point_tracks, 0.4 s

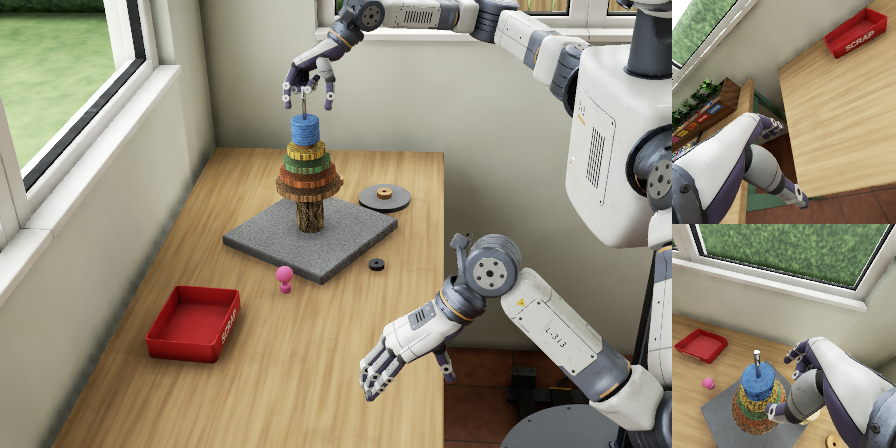R -58 -251 1708, -5 100 6, -99 -6 16, 47, tips 15 5 124, 15 89 125, 6 44 74, -10 40 66, -21 39 60. L 105 221 1176, 3 86 51, 99 -8 7, 96, tips 15 12 123, 21 -106 124, 4 -106 125, -13 -107 122, -28 -104 102. Base. Camera 958, -3 -86 -51
0: (309.8, 44.3, 1.701)
1: (322.8, 103.1, 1.703)
2: (291.5, 102.0, 1.713)
3: (0.015, 0.005, 0.124)
4: (0.015, 0.089, 0.125)
5: (0.006, 0.044, 0.074)
6: (-0.010, 0.040, 0.066)
7: (-0.021, 0.039, 0.060)
10: (409.7, 310.1, 1.115)
11: (448.3, 373.8, 1.180)
12: (368.3, 380.9, 1.172)
13: (0.015, 0.012, 0.123)
14: (0.021, -0.106, 0.124)
15: (0.004, -0.106, 0.125)
16: (-0.013, -0.107, 0.122)
17: (-0.028, -0.104, 0.102)
base: (0.000, 0.000, 0.000)

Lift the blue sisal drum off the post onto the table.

0: (305.8, 57.9, 1.677)
1: (318.2, 117.2, 1.680)
2: (289.4, 116.5, 1.688)
3: (0.015, 0.013, 0.124)
4: (0.015, 0.082, 0.125)
5: (0.006, 0.043, 0.073)
10: (409.7, 310.0, 1.115)
11: (448.3, 373.7, 1.180)
12: (368.3, 380.8, 1.172)
